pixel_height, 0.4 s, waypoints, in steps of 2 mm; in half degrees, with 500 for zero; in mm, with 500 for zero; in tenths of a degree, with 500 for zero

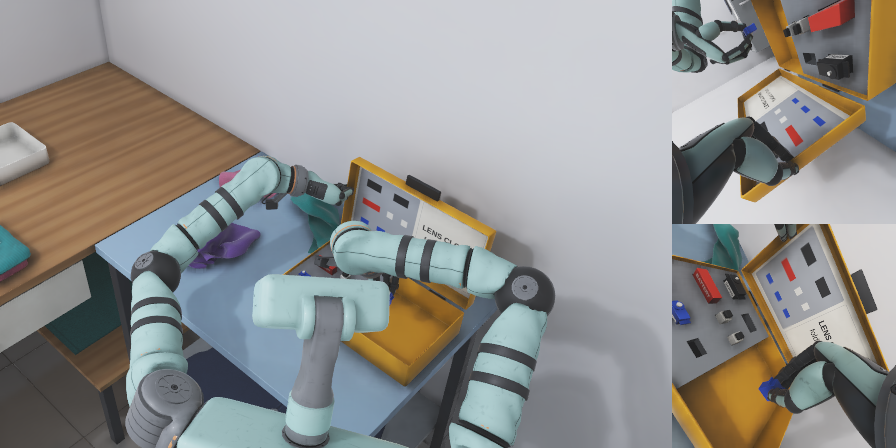R 150 979 942, 19 97 -12, 52 0 85, 6, tips 13 28 104, 16 47 106, 3 47 105. L 79 928 1193, 61 34 72, -76 0 65, 0, tips 13 -32 104, 14 -41 105, 5 -38 53. Base. Camera 1910, 4 65 76, 100 -6 0

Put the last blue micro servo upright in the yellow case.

R344279461501516500494t502519492i501485493m501495498 L347188491500500500500t501481492i504519490m500500500 B500500500
